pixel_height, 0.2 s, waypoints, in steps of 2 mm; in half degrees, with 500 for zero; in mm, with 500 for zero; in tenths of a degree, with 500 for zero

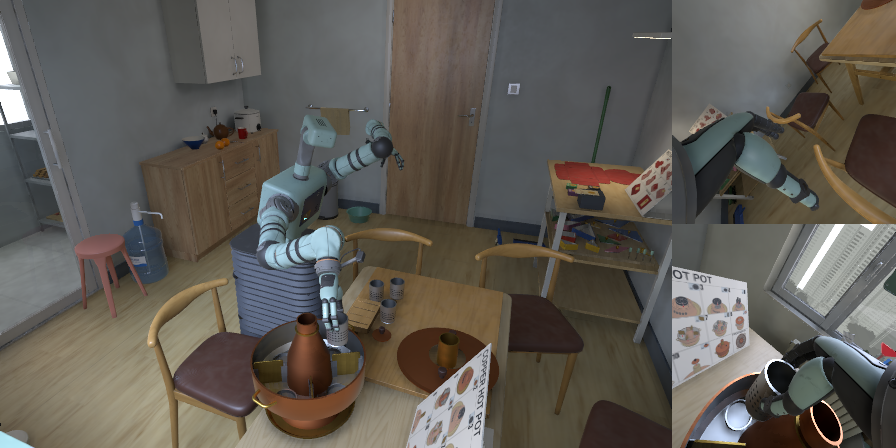R -4 620 795, 20 95 -24, -25 -19 -95, 46, tips 12 9 104, 18 67 105, 3 67 105. L 261 590 1947, 0 100 1, -88 0 47, 81, tips 13 10 103, 18 -89 104, 3 -90 105. Base. Camera 1658, -1 42 91, 100 1 0

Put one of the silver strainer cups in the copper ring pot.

R338338504498508501485t501514499i499491499m500495499 L390166534 B500500500
